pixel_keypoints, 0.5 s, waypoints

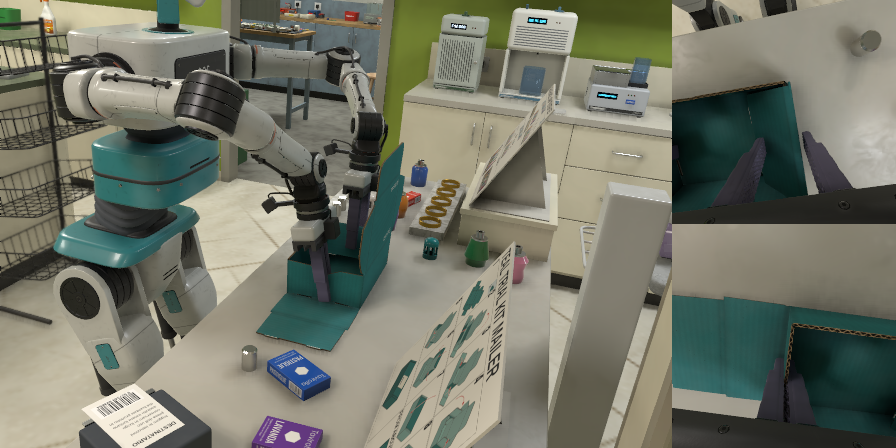R -21 140 1222, 13 94 32, 32 -34 88, 3. L 44 35 1392, -9 94 32, 32 -27 91, 52. Base. Camera 1415, 8 -92 -38

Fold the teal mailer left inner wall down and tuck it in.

R479525503487611505489606501 L523456499522522500514537508 B500500500
